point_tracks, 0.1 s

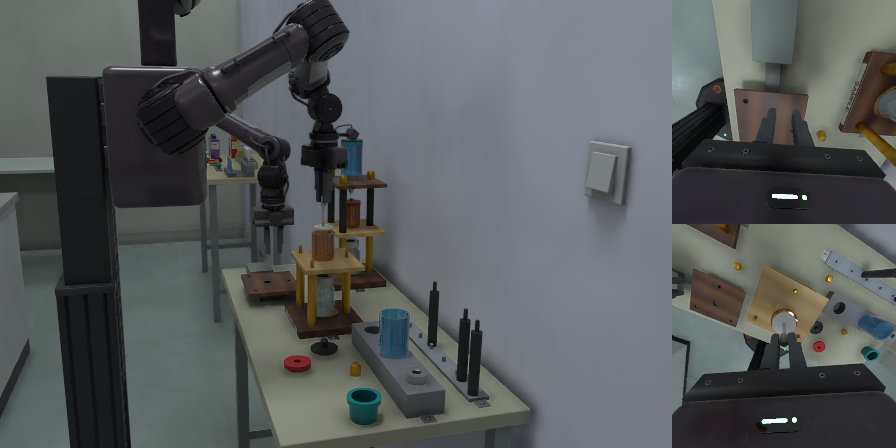R -29 -63 1495, -2 97 23, 71 17 -68, 11. L -176 72 1796, 0 97 23, 96 -6 26, 22. Base. Camera 602, 1 -97 -23
0: (323.2, 145.4, 1.467)
1: (318.0, 195.3, 1.505)
2: (327.3, 197.2, 1.484)
10: (272.1, 206.9, 1.768)
11: (280.3, 247.7, 1.801)
12: (265.5, 248.8, 1.790)
base: (0.000, 0.000, 0.000)

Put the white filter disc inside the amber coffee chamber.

0: (323.2, 146.1, 1.467)
1: (318.4, 196.1, 1.504)
2: (326.9, 197.8, 1.485)
10: (272.1, 206.9, 1.768)
11: (280.3, 247.8, 1.801)
12: (265.5, 248.8, 1.790)
